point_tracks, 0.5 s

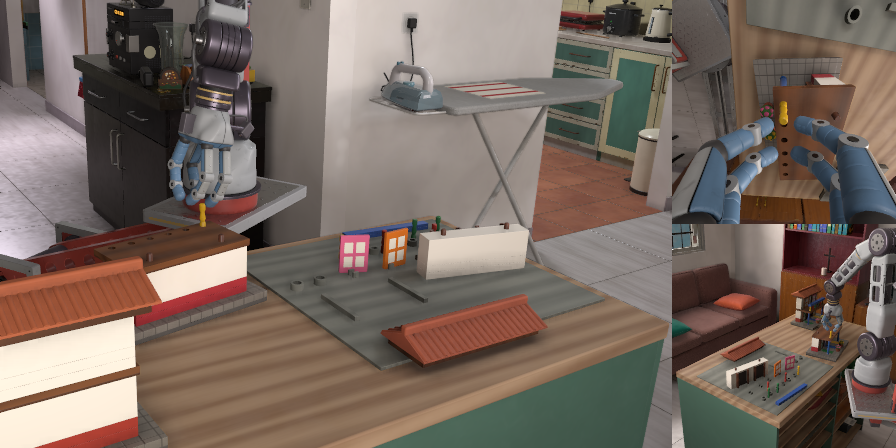R -236 -48 1386, -22 96 16, 70 27 -66, 21, tips 18 -18 146, 18 19 146, -18 15 145, -18 -15 145. Base. Camera 603, 5 -94 -34
0: (207.5, 124.2, 1.366)
1: (186.8, 191.6, 1.400)
2: (201.1, 197.7, 1.372)
3: (0.018, -0.018, 0.146)
4: (0.018, 0.019, 0.146)
5: (-0.018, 0.015, 0.145)
6: (-0.018, -0.015, 0.145)
base: (0.000, 0.000, 0.000)

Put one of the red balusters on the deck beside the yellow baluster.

0: (254.0, 118.6, 1.372)
1: (231.7, 185.5, 1.407)
2: (247.1, 191.9, 1.377)
3: (0.018, -0.019, 0.147)
4: (0.018, 0.020, 0.146)
5: (-0.018, 0.020, 0.147)
6: (-0.018, -0.020, 0.146)
